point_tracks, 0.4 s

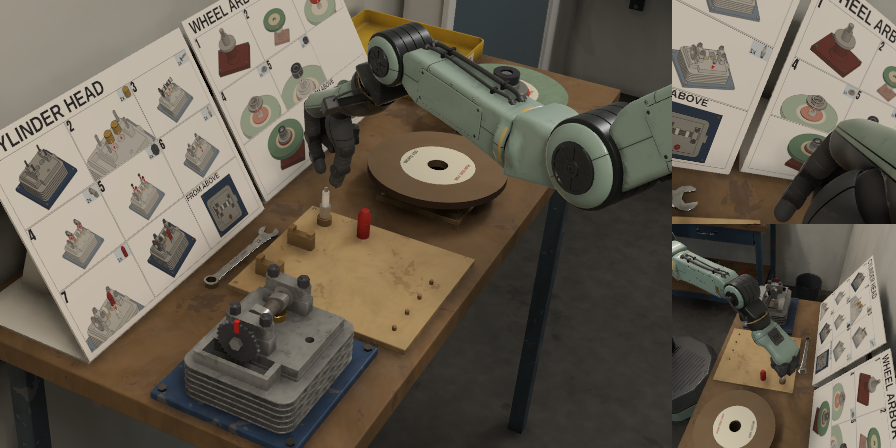R -11 -80 1627, -6 84 55, -52 -49 70, 10, tips 20 36 149, 21 76 150, 8 53 90, -13 48 80. Camera 918, 5 -84 -55
0: (332.3, 93.8, 1.561)
1: (332.9, 172.7, 1.616)
2: (322.3, 163.3, 1.637)
3: (0.020, 0.036, 0.149)
4: (0.021, 0.076, 0.150)
5: (0.008, 0.053, 0.090)
6: (-0.013, 0.048, 0.080)

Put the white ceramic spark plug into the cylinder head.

0: (329.6, 115.4, 1.580)
1: (331.1, 192.6, 1.636)
2: (320.6, 182.9, 1.657)
3: (0.020, 0.035, 0.149)
4: (0.021, 0.077, 0.150)
